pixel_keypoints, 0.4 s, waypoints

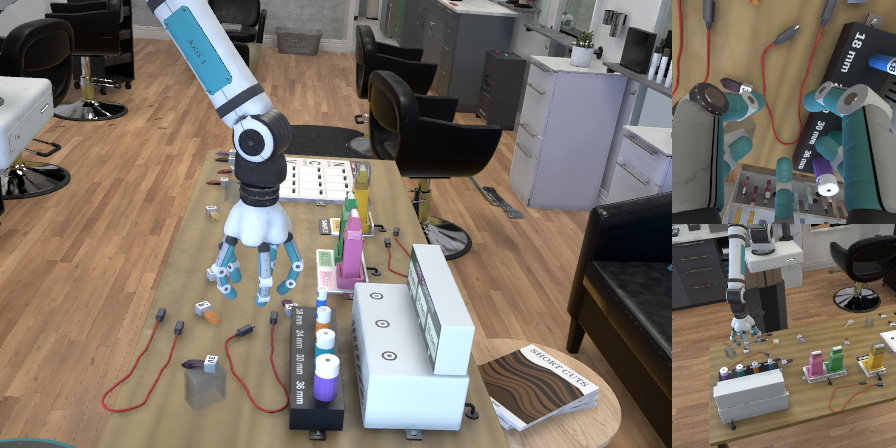R -130 97 1110, -9 90 42, 80 32 -51, 68, tips 0 -42 147, 40 -13 146, 25 34 146, -24 34 146, -40 -13 147. Camera 703, 8 -91 -41

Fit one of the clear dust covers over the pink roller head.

R372575429358657442387702419t500500500i500500500m500500500r500500500l500500500
